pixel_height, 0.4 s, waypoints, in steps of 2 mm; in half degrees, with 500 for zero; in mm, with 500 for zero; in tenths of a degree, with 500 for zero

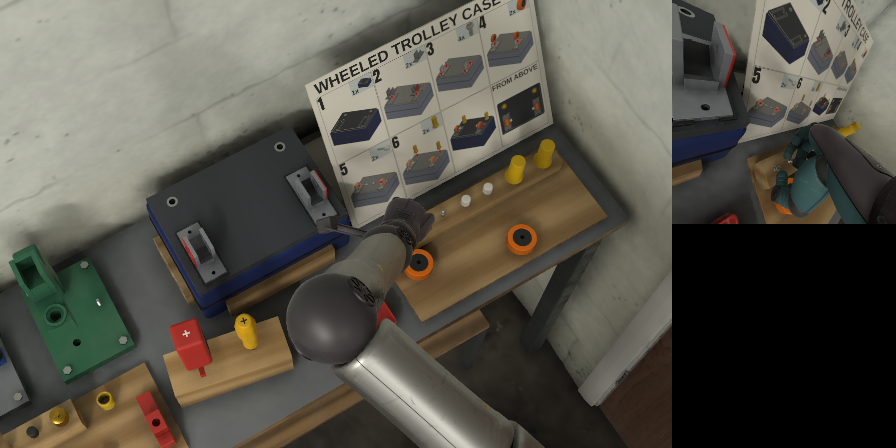R 81 1514 673, 0 100 0, 34 0 94, 9, tips 17 30 106, 18 64 107, 6 44 75, -10 40 66, -22 39 60. Base. Camera 2330, -1 91 42, 100 1 0

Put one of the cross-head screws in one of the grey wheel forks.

R394242398500499501499t500500501i500500499m500500500r500500500l501500500 B500500500
